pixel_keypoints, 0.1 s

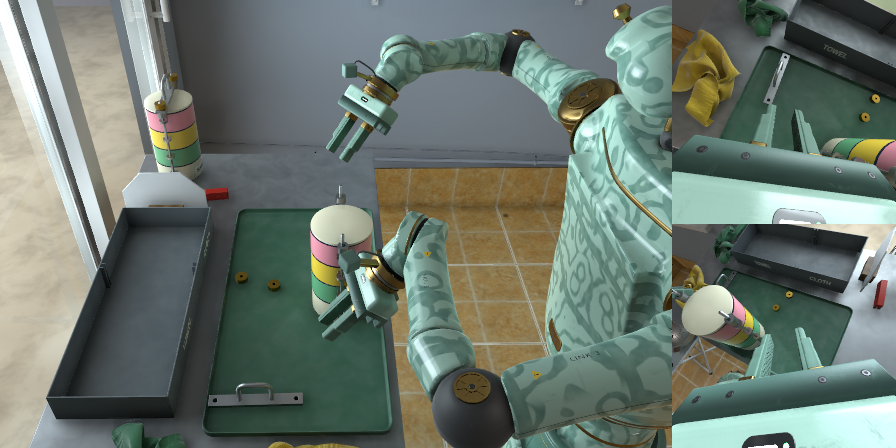R 7 -143 1212, -57 82 13, -60 -51 61, 32. L -10 162 994, -65 66 38, -19 -63 76, 24. Base. Camera 906, 0 -77 -64

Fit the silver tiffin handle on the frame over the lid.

R538312500 L522597518471659509480689510 B500500500
